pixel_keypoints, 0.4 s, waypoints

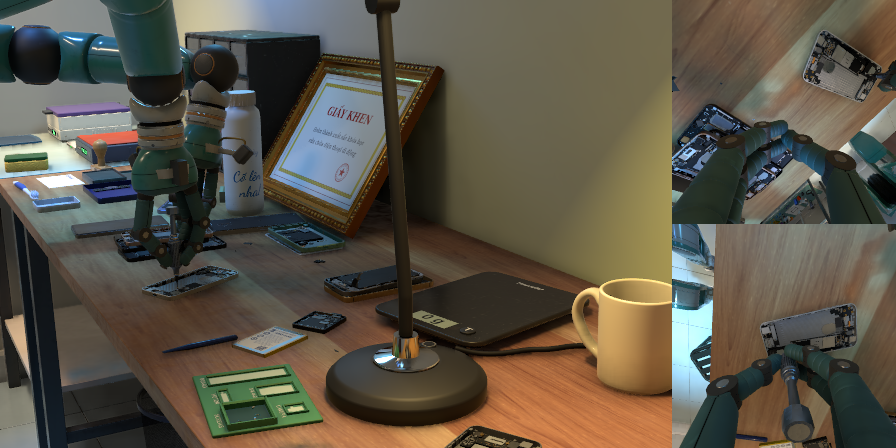R -218 41 1230, 4 97 25, 74 -20 64, 3, tips 0 -9 145, 12 9 145, -12 13 145. L -223 -1 1384, -18 98 1, -34 -5 -94, 0, tips 0 6 145, 12 -4 146, -12 -3 146. Base. Camera 391, -2 -97 -25

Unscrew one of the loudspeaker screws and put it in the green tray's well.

R328416500330551501342546499t500521489i500489495m500478489 L365380500t500498499i500502499m500502500 B500500500
